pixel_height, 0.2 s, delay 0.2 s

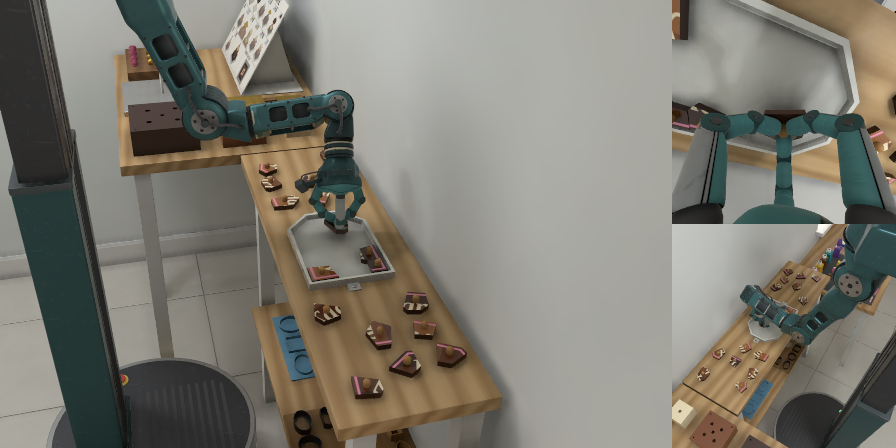R 24 822 1276, 0 100 0, -8 0 100, 8, tips 0 -13 135, 10 6 135, -11 6 135. Base. Camera 856, 1 54 84, 100 -3 0

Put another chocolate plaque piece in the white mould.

R337228020500500500492t500504497i493496495m507496495 B500500500
